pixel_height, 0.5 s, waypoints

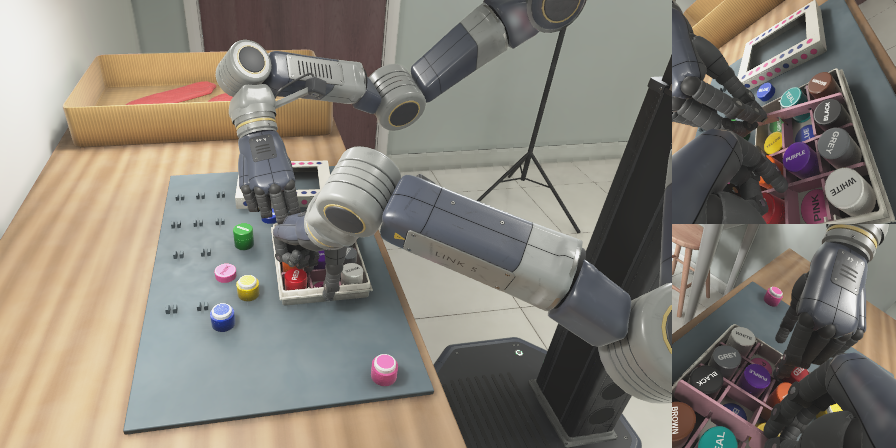R -61 448 642, 16 99 -4, 21 -8 -97, 0, tips 15 40 125, 23 51 124, 6 52 125, -10 43 56, -21 41 51. L -13 466 538, -1 100 1, 46 2 -89, 30, tips 15 -16 124, 15 -78 126, 6 -44 74, -10 -40 66, -21 -39 60. Base. Camera 513, 1 57 82, 100 -3 0

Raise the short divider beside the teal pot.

R286214078500500500500t501518493i499495499m500491497r500500500l500500500 L318279042498500499498t500500500i501503500m500500500r500500500l500500500 B500500500
